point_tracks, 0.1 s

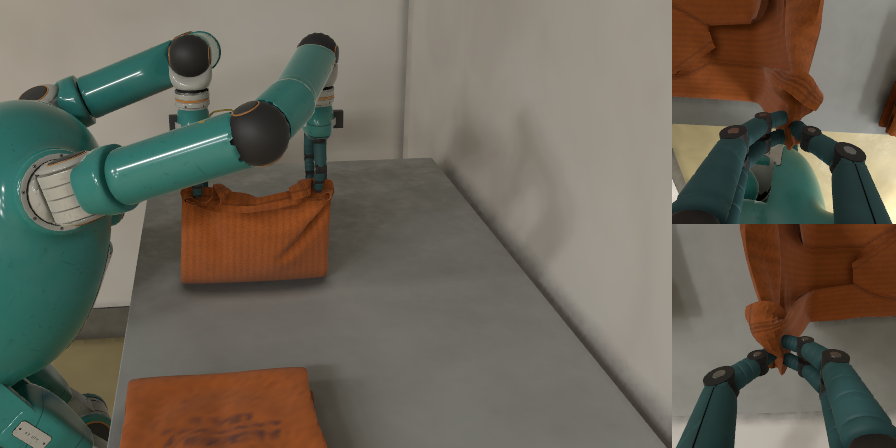R -34 -79 1576, -1 92 38, -15 -38 91, 1, tips 0 -14 145, 12 4 146, -12 5 146. L -249 -68 1542, -1 93 37, 15 37 -92, 2, tips 0 15 145, 12 -4 147, -12 -4 146. Base. Camera 763, 1 -93 -38
0: (316.6, 116.7, 1.531)
1: (317.1, 182.0, 1.567)
2: (315.6, 178.2, 1.586)
3: (0.000, -0.014, 0.145)
4: (0.012, 0.004, 0.146)
5: (-0.012, 0.005, 0.146)
10: (192.6, 120.4, 1.497)
11: (196.4, 187.3, 1.532)
12: (196.4, 183.3, 1.552)
13: (0.000, 0.015, 0.145)
14: (0.012, -0.004, 0.147)
15: (-0.012, -0.004, 0.146)
base: (0.000, 0.000, 0.000)

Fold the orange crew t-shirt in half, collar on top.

0: (316.3, 116.2, 1.532)
1: (316.8, 181.4, 1.568)
2: (315.4, 177.8, 1.587)
3: (0.000, 0.016, 0.127)
4: (0.012, -0.020, 0.133)
5: (-0.012, -0.019, 0.133)
10: (192.4, 120.0, 1.498)
11: (196.2, 186.7, 1.534)
12: (196.1, 183.0, 1.552)
13: (0.000, -0.014, 0.128)
14: (0.012, 0.022, 0.132)
15: (-0.012, 0.019, 0.133)
base: (0.009, 0.030, 0.000)
